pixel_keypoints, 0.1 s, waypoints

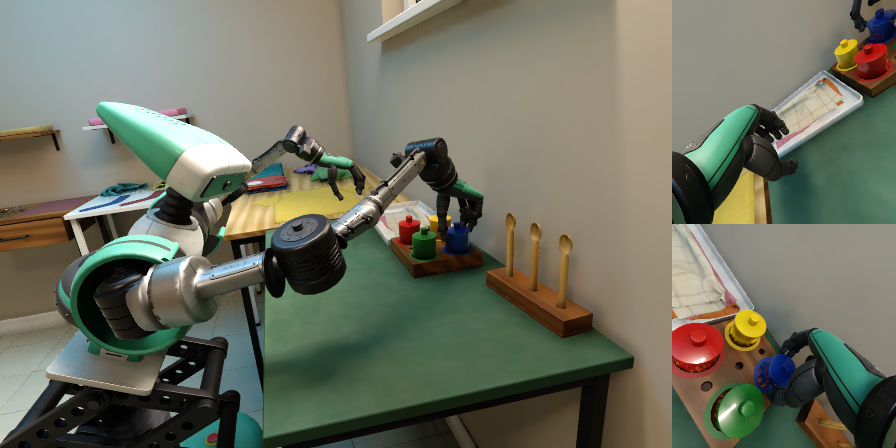R 271 13 899, 11 94 32, 81 -27 52, 61, tips 15 9 125, 24 84 126, 6 85 125, -10 40 66, -21 40 59. L 40 -91 1170, 29 90 33, -95 31 -1, 41, tips 14 -19 124, 21 -75 125, 4 -75 126, -13 -75 122, -28 -77 109. Base. Camera 1189, -11 -94 -31

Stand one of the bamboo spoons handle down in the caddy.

R617411486606497489628484485t500503500i500498500m500498500l500500500 L501394500502458500523447500t500500500i500500500m500501500r500501500l500501500 B500500500
